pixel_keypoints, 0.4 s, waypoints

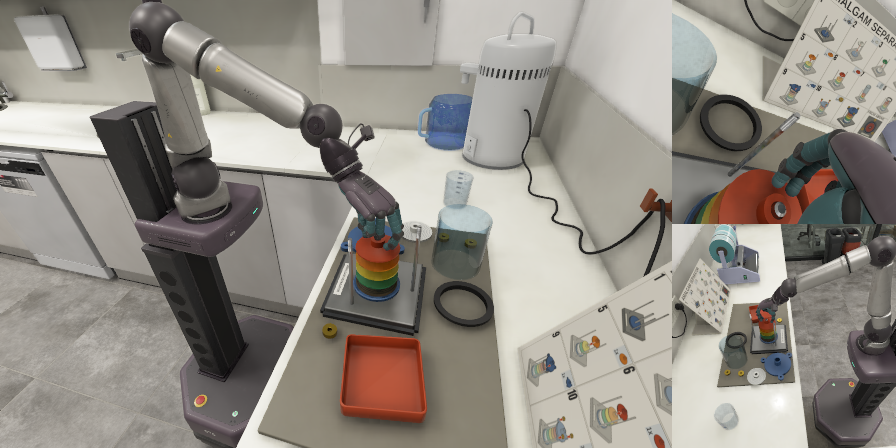R 83 25 664, 7 83 56, 75 33 -57, 39, tips 15 19 124, 23 73 126, 6 74 125, -10 40 66, -21 39 60. Base. Camera 567, -5 -82 -57

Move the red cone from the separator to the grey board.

R541439503530513500552527506t500503500i500495499m500497500r500500500l500500500 B500500500
